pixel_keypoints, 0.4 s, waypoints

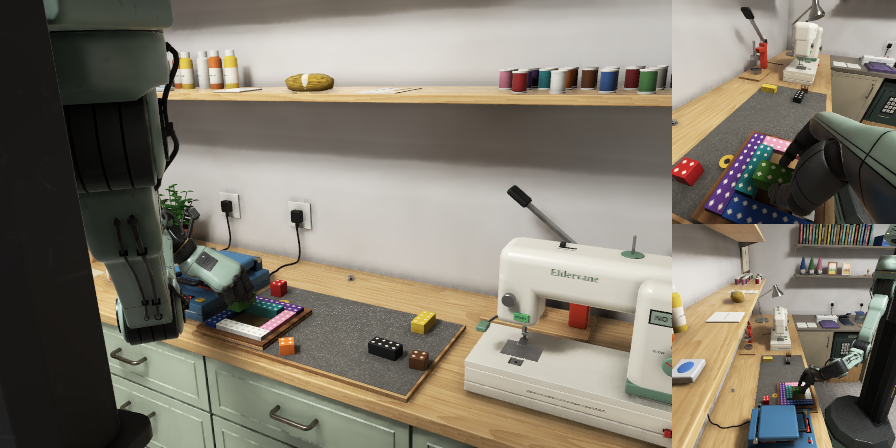R -229 169 1320, 25 68 69, 85 18 -49, 16, tips 19 32 148, 21 79 150, 8 54 76, -13 51 67. Base. Camera 632, -4 -95 -29

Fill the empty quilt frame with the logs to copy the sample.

R382559502397605499404608505t501509498i502491498m500499501r500500500
